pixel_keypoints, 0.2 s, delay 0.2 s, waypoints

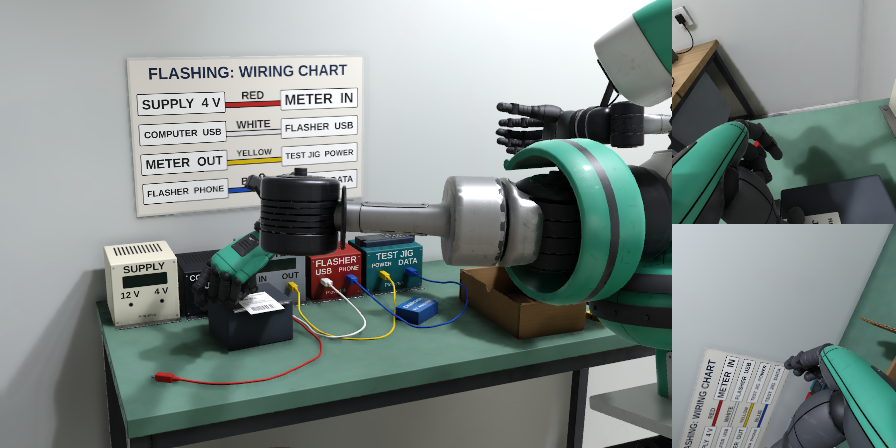R 295 -187 1347, -95 -17 25, 22 16 96, 96, tips 15 -12 123, 21 106 124, 4 106 125, -13 107 122, -28 104 102. L -188 130 1278, -22 86 47, 75 -16 64, 37, tips 16 -12 114, 15 -83 118, 6 -44 74, -10 -40 67, -21 -39 60. Base. Camera 527, 0 -97 -25

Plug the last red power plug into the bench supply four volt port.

R736355500 L385563453369650447356661452t502483492i502517490m500500500r500500500l500500500 B500500500
